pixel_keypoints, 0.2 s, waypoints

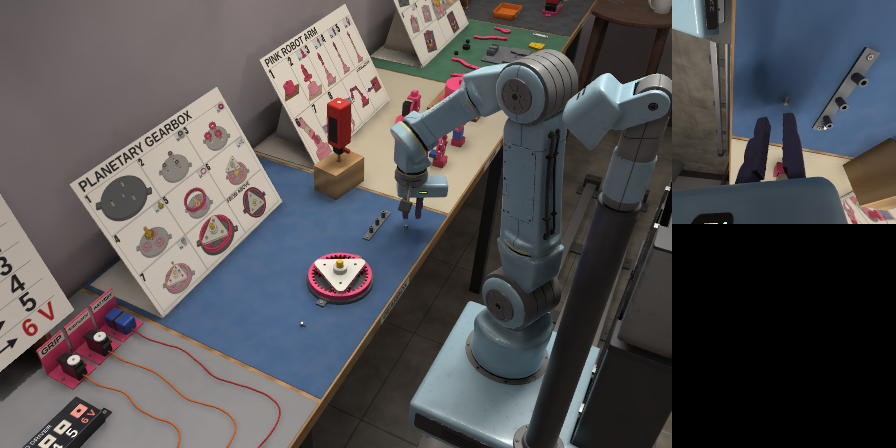R 159 -25 1401, 1 78 63, -100 1 0, 16. Base. Camera 900, -1 -78 -62

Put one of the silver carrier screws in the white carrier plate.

R574413500577479503566484497 B500500500
